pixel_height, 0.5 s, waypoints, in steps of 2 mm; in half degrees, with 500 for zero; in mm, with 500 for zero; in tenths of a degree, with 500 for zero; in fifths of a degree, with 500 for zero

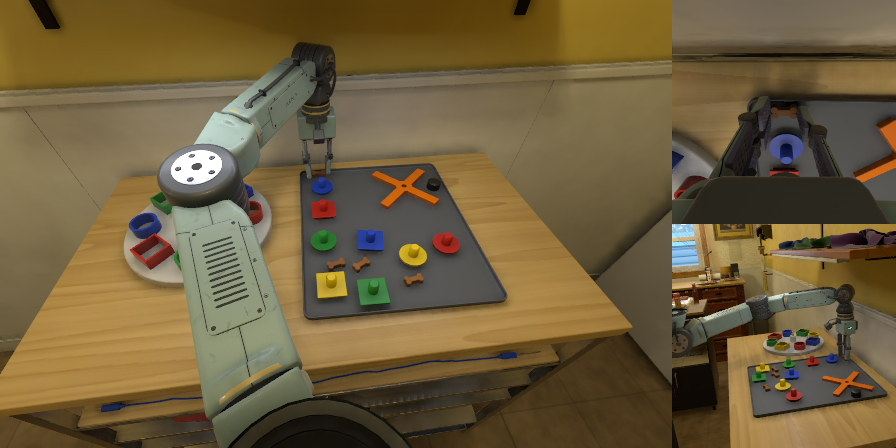R -45 447 644, 0 100 0, 99 0 12, 35. Base. Head -7 45. Camera 1347, 0 71 70, 100 0 0

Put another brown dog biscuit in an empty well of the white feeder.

R309156467500505500497 B500500500
